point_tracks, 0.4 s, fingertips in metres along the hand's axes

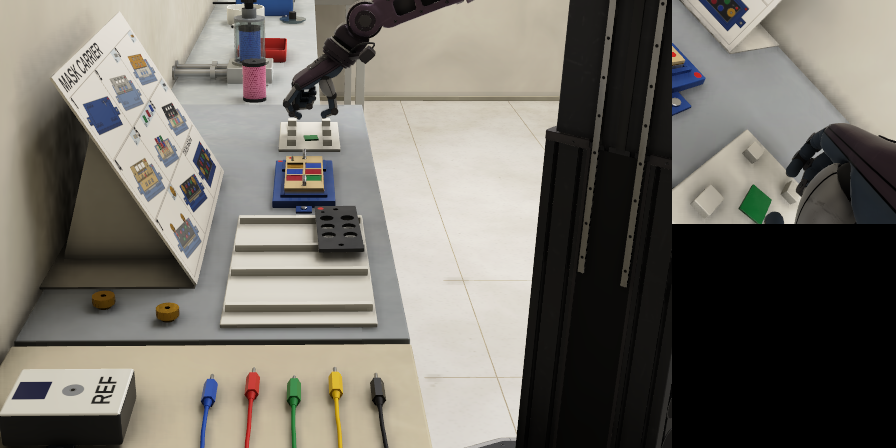R -45 -189 1702, 0 92 38, -99 5 -14, 21, tips 13 16 91, 14 62 91, 5 36 62, -9 33 56, -18 34 49. Base. Camera 522, 1 -92 -38
0: (309.9, 52.8, 1.656)
1: (321.4, 118.2, 1.705)
2: (299.1, 119.1, 1.699)
3 thumb: (0.013, 0.016, 0.091)
4 index: (0.014, 0.062, 0.091)
5 middle: (0.005, 0.036, 0.062)
6 ring: (-0.009, 0.033, 0.056)
7 little: (-0.018, 0.034, 0.049)
base: (0.000, 0.000, 0.000)

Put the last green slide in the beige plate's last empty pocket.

0: (310.0, 67.2, 1.665)
1: (321.5, 131.9, 1.714)
2: (299.3, 132.8, 1.709)
4 index: (0.013, 0.061, 0.091)
5 middle: (0.005, 0.037, 0.062)
7 little: (-0.018, 0.034, 0.048)
